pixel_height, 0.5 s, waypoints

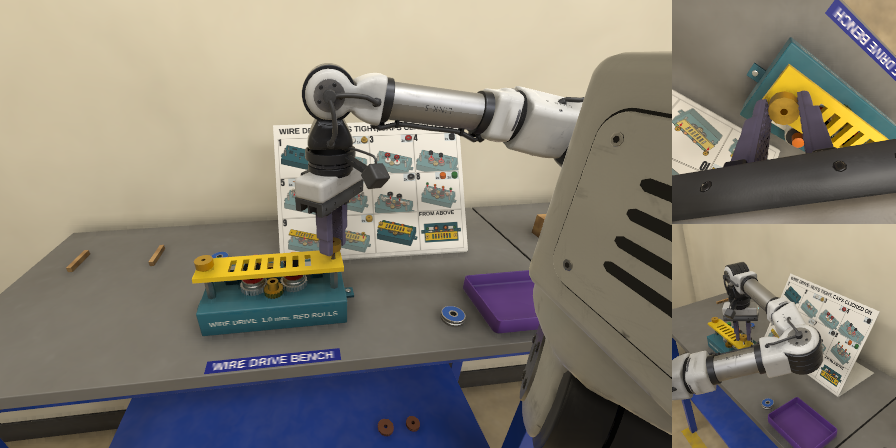R -9 273 447, 0 100 0, -55 0 -83, 26. Base. Camera 412, -1 47 88, 100 1 0

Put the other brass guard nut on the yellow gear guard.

R332249124500500500474 B500500500
